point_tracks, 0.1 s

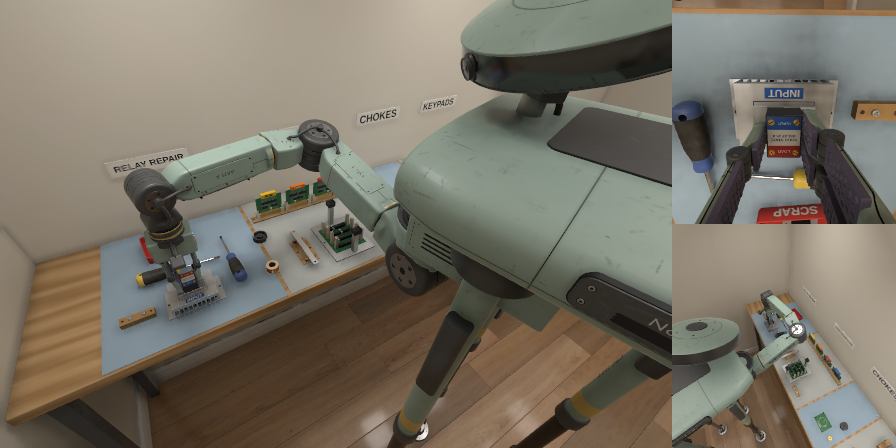R -346 126 720, -5 74 67, -86 31 -41, 31. Base. Camera 637, 3 -77 -64
0: (171.1, 240.7, 0.640)
1: (198.1, 272.8, 0.730)
2: (174.8, 281.1, 0.709)
base: (0.000, 0.000, 0.000)

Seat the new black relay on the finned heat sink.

0: (171.4, 241.4, 0.641)
1: (197.0, 273.8, 0.731)
2: (176.4, 281.2, 0.712)
